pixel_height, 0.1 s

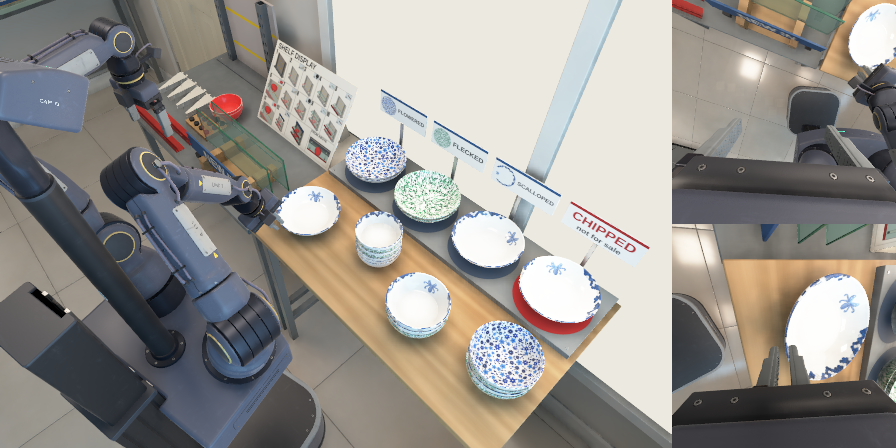R -221 1009 828, 32 91 27, 69 -42 60, 13. L -492 701 906, 0 100 0, 83 0 -56, 110. Base. Camera 1084, -4 78 63, 100 5 0

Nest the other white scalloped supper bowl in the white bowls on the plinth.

R281224056500500500500 L150122383 B500500500
